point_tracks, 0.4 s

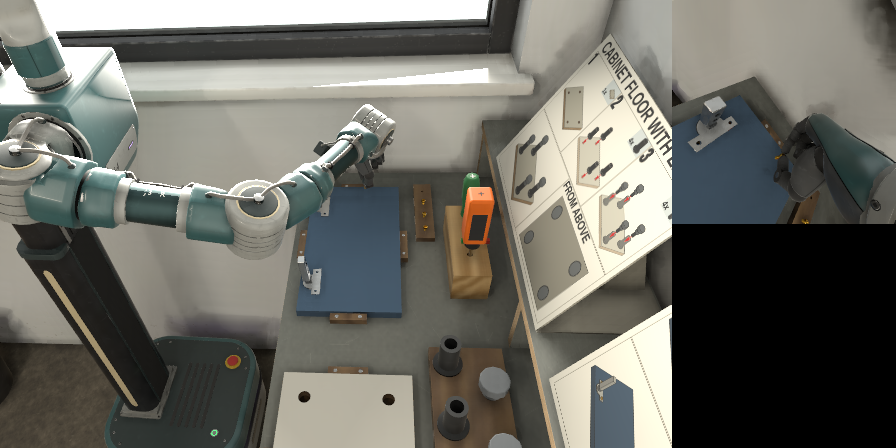R 69 -93 1227, 19 75 63, -21 -60 77, 0, tips 18 36 106, 19 55 108, 7 44 68, -10 41 60, -21 40 54. Base. Camera 851, -6 -71 -70
0: (356.7, 137.1, 1.151)
1: (366.4, 184.5, 1.219)
2: (364.2, 179.7, 1.235)
3: (0.018, 0.036, 0.106)
4: (0.019, 0.055, 0.108)
5: (0.007, 0.044, 0.068)
6: (-0.010, 0.041, 0.060)
7: (-0.021, 0.040, 0.054)
base: (0.000, 0.000, 0.000)

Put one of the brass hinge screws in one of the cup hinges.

0: (336.8, 138.8, 1.149)
1: (350.7, 185.0, 1.218)
2: (346.2, 181.3, 1.233)
3: (0.018, 0.038, 0.105)
4: (0.019, 0.053, 0.107)
5: (0.007, 0.044, 0.067)
